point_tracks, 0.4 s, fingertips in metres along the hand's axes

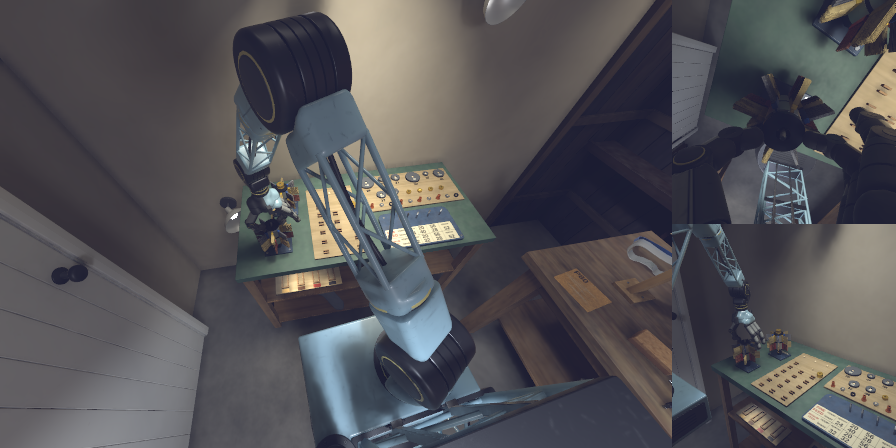R -252 0 945, 0 62 78, 84 -43 33, 47, tips 0 -37 160, 30 94 176, 0 33 161, -30 98 175. Camera 904, 0 -62 -79
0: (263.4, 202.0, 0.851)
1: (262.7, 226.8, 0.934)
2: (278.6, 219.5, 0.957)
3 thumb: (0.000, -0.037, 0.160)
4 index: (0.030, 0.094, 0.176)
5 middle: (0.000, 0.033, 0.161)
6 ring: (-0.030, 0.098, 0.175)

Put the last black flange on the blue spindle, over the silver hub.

0: (263.8, 203.1, 0.855)
1: (264.8, 226.9, 0.940)
2: (277.1, 221.2, 0.958)
3 thumb: (0.000, -0.030, 0.157)
4 index: (0.030, 0.095, 0.176)
5 middle: (0.000, 0.021, 0.157)
6 ring: (-0.030, 0.097, 0.176)
